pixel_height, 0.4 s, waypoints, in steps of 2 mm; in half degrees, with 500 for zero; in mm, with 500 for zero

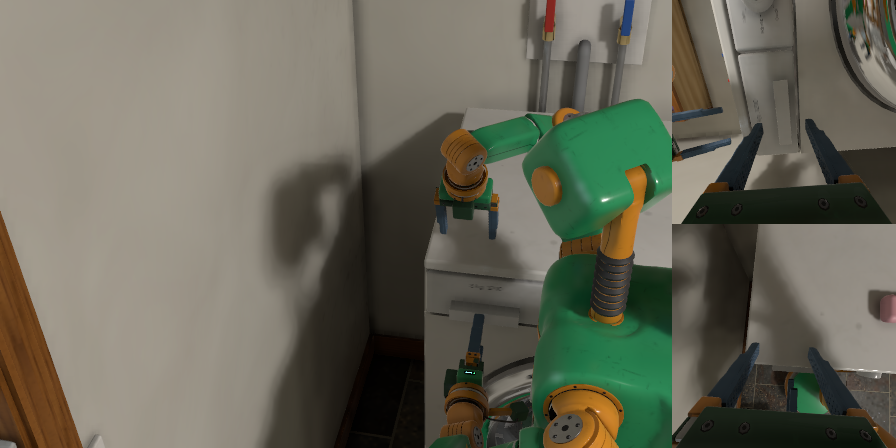R 170 922 1222, 10 92 38, 97 0 -26, 72. L 179 1073 1116, 23 0 97, 1 100 0, 62. Camera 1827, -4 59 81, 100 6 0

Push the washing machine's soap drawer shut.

R467228453500500500500 L475352378500500500500
